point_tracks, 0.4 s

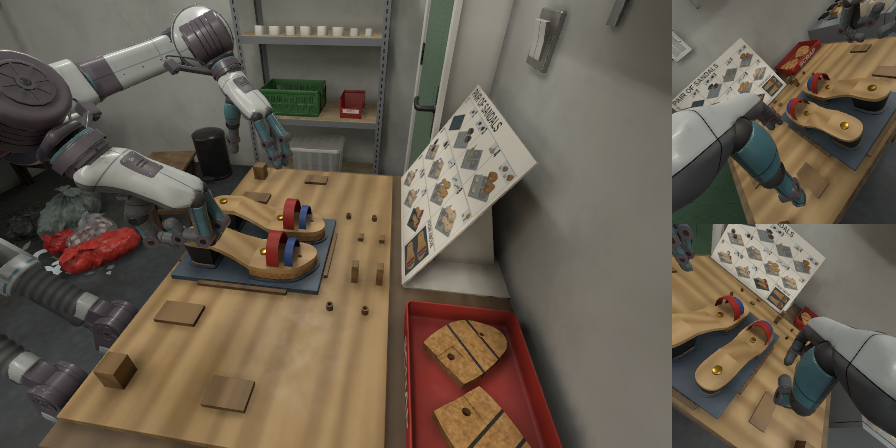R -224 36 505, 1 81 59, 100 -1 0, 8, tips 24 38 133, 26 79 135, 9 54 93. L -183 -161 759, 1 81 58, -83 -32 45, 119, tips 22 14 152, 30 -130 154, 6 -130 154. Base. Camera 463, 0 -81 -59
0: (162.3, 176.2, 0.434)
1: (178.2, 246.5, 0.505)
2: (197.0, 246.3, 0.505)
3: (0.024, 0.038, 0.133)
4: (0.026, 0.079, 0.135)
5: (0.009, 0.054, 0.093)
10: (246.2, 98.1, 0.689)
11: (233.8, 145.9, 0.790)
12: (278.0, 159.3, 0.727)
13: (0.022, 0.014, 0.152)
14: (0.030, -0.130, 0.154)
15: (0.006, -0.130, 0.154)
base: (0.000, 0.000, 0.000)

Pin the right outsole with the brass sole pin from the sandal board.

0: (148.3, 175.8, 0.416)
1: (165.7, 250.1, 0.485)
2: (186.6, 246.4, 0.491)
10: (246.3, 98.2, 0.689)
11: (233.8, 146.0, 0.790)
12: (278.0, 159.4, 0.727)
14: (0.030, -0.129, 0.154)
